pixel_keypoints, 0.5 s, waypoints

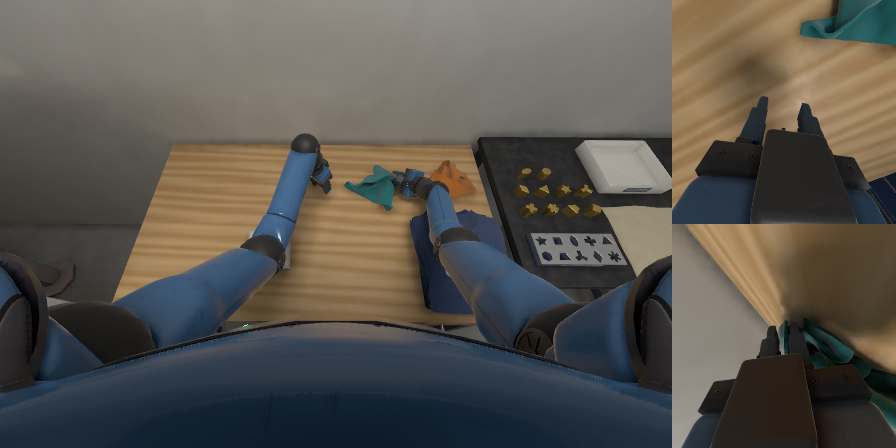R 237 -187 1023, -40 -39 83, -19 92 34, 18. L -51 -134 910, 14 32 94, 77 56 -31, 45. Base. Head 0 63. Camera 1663, 0 -45 -89

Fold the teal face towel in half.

R581440492562421493559435493 B500500500
